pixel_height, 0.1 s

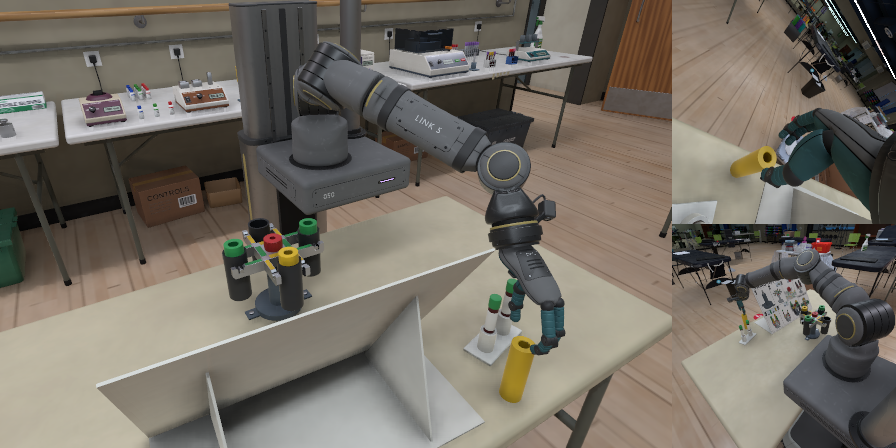R 253 412 434, 0 100 0, 21 0 -98, 46, tips 12 10 104, 18 69 105, 3 69 105. Base. Camera 542, -1 49 87, 100 1 0

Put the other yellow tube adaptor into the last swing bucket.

R526337114500499499495t500504500i500497500m500498500 B500500500
